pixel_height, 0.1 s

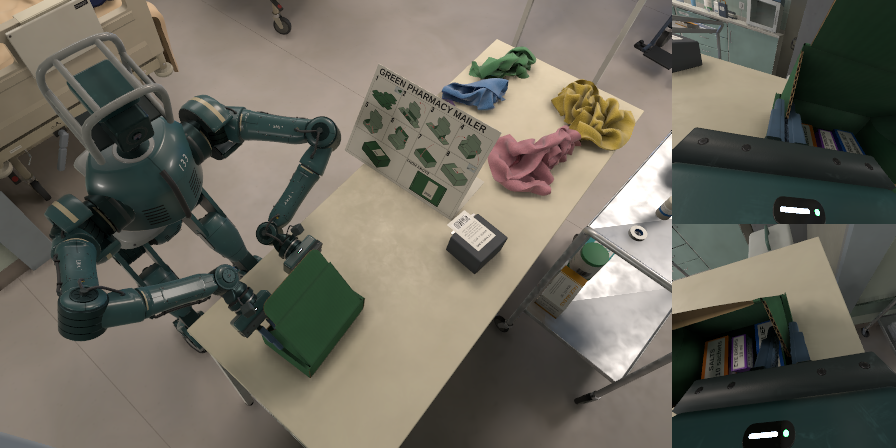R -129 1152 385, 65 57 -51, -63 3 -77, 16. L -7 1150 552, 81 10 -58, -58 -3 -82, 2. Base. Camera 1248, 0 85 53, 100 0 0

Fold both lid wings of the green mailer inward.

R281339098500500501502 L332277096501501501498 B500500500
